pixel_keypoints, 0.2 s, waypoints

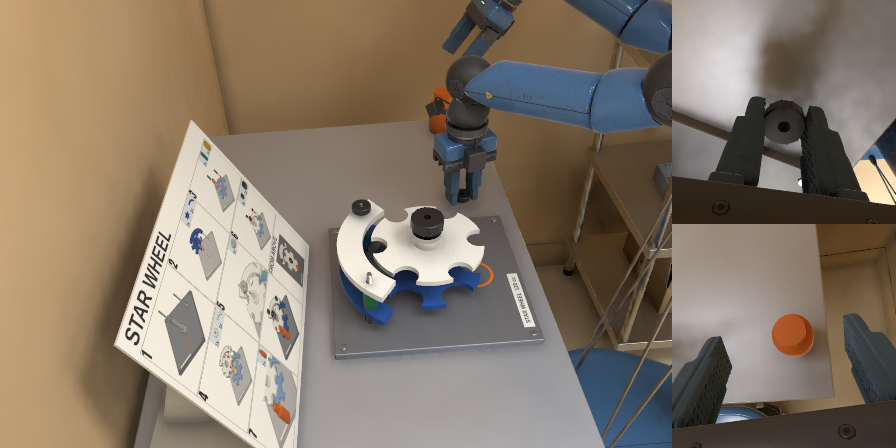R 236 -328 1284, -54 69 48, -11 -62 78, 84. L 223 -55 1169, 6 76 65, 95 -25 20, 29. Base. Camera 1611, -7 -76 -65

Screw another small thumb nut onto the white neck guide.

R659169500626266500613231500 L619355469620441469609445474 B500500500
